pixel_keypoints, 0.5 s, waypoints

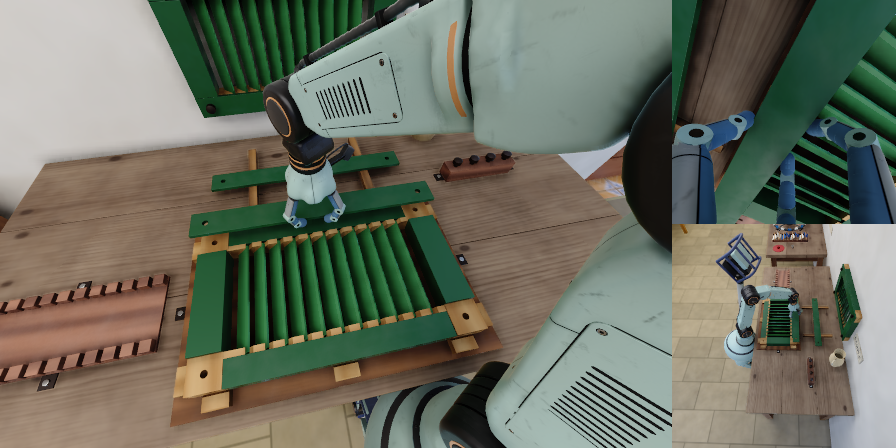R -48 -28 537, -2 50 87, 20 85 -48, 59, tips 0 -45 146, 26 21 145, -26 21 145. Base. Head -11 56. Camera 518, 0 -56 -83

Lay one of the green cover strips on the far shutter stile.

R475445513476479503481516516t500520496i490489496m509488496
